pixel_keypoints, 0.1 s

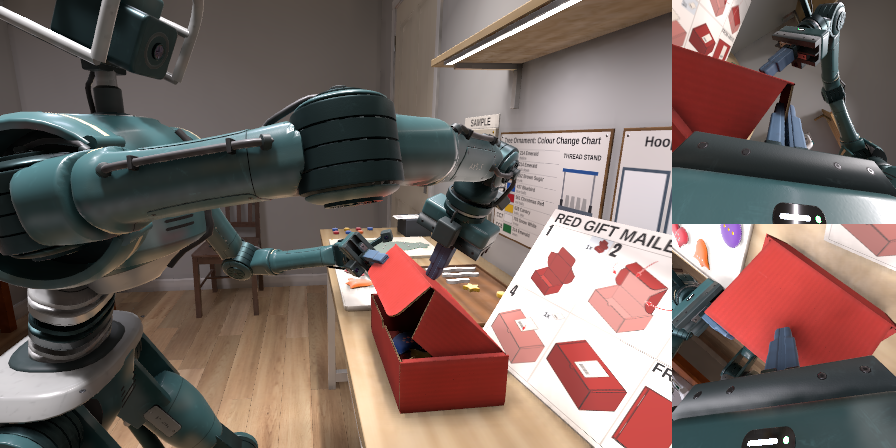R 168 79 647, -22 80 55, 69 53 -49, 0. L 93 71 729, 32 0 -95, -67 -70 -22, 2. Base. Camera 398, -1 -98 -22

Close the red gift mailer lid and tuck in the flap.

R624483501591564501601574501 L518534495542541497546551496 B500500500
